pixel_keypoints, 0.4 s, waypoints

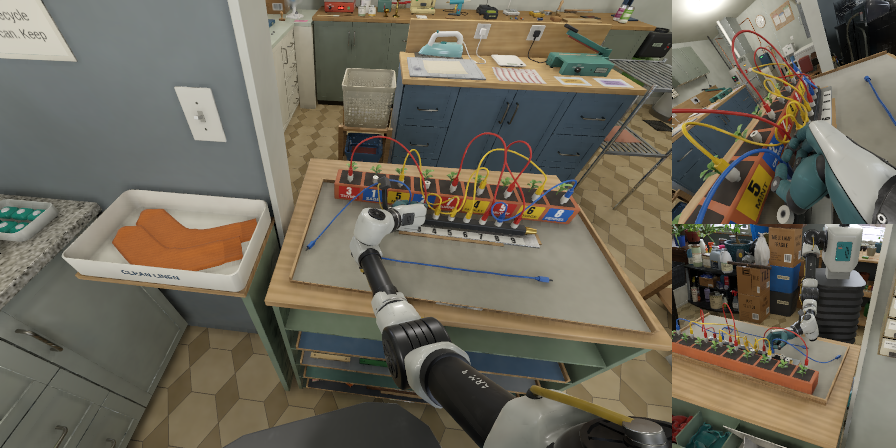R 221 -62 848, 15 -32 93, 99 10 -13, 0, tips 20 36 106, 19 54 107, 6 44 66, -10 41 59, -21 40 53. Base. Head -13 45. Camera 645, 0 -70 -72

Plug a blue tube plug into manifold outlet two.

R575491510566474511575475510t499515492i503486492m500501497r500501498l500501498 B500500500 E500500
